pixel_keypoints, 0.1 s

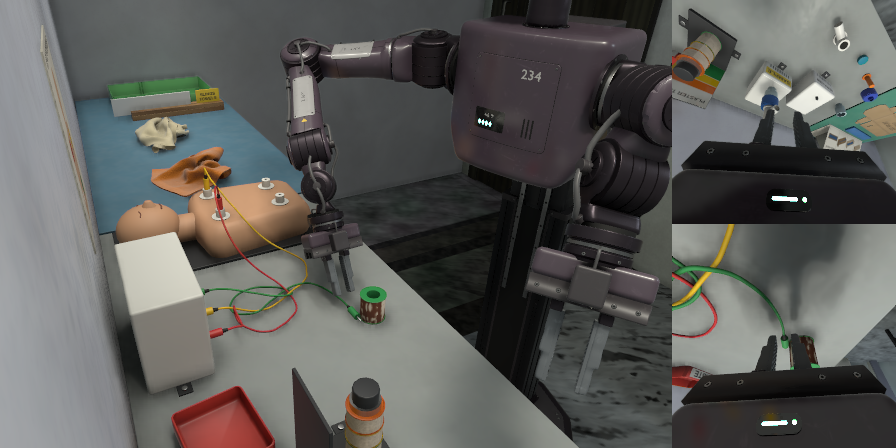R 14 128 1020, 23 97 3, 88 -22 42, 20. L 233 154 521, -26 97 5, 86 25 -44, 27. Base. Camera 1448, 1 -87 -49

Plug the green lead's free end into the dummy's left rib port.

R493517500499607500515599500 L757555500 B500500500
